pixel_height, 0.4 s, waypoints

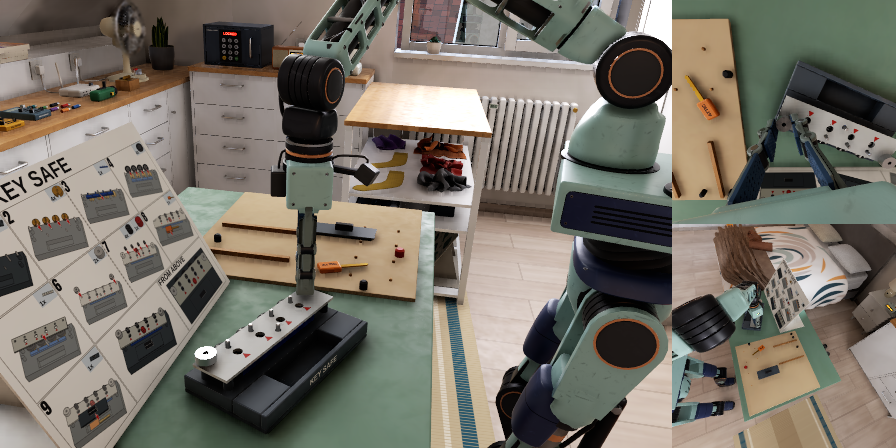R -28 399 727, -1 100 0, 9 0 -100, 25. Base. Camera 476, 2 40 92, 100 -5 0

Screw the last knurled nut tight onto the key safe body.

R304274077500524500489 B500500500
